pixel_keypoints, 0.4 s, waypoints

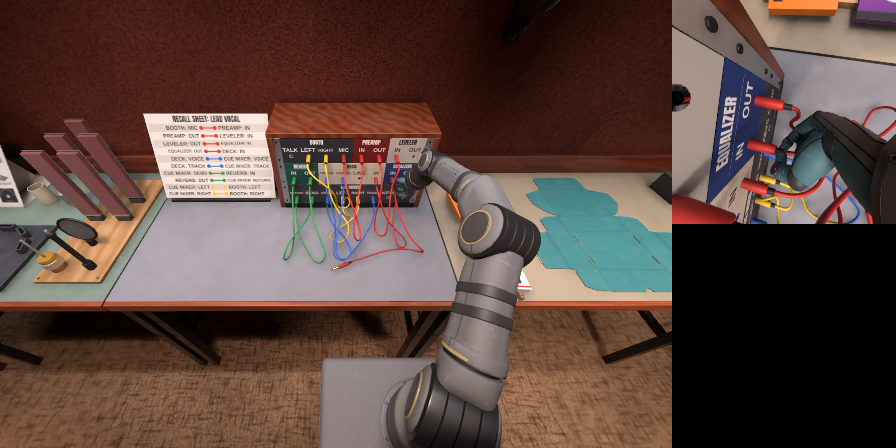R 182 -121 873, -66 -18 73, 46 68 58, 0, tips 14 32 90, 16 41 90, 5 38 53. Base. Head 0 49. Camera 711, 0 -66 -75

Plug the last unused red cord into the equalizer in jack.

R585444507552435503555445509t503515491i503486490m500500500 B500500500
